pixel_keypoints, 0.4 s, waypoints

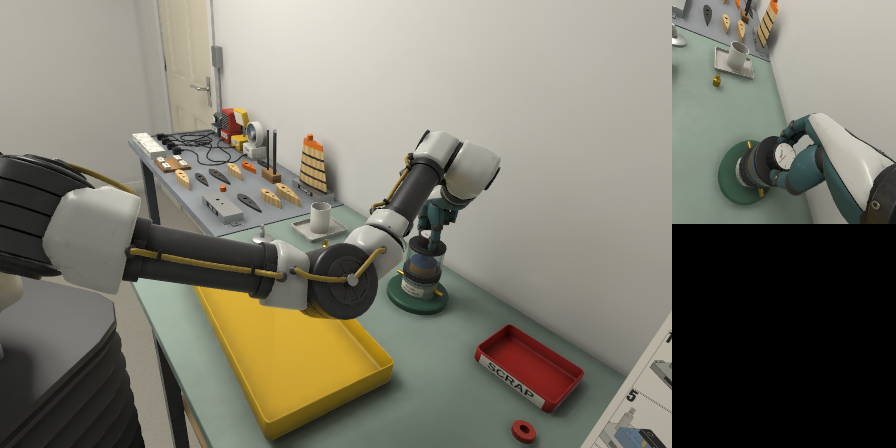R 197 30 833, -8 88 47, 0 -47 88, 37, tips 14 20 124, 24 72 125, 7 73 125, -10 43 56, -22 42 51. Base. Camera 552, 8 -88 -47

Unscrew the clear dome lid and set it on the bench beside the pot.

R602440500594529496588507503t500498500i500502500m500502500r500499500l501500500 B500500500
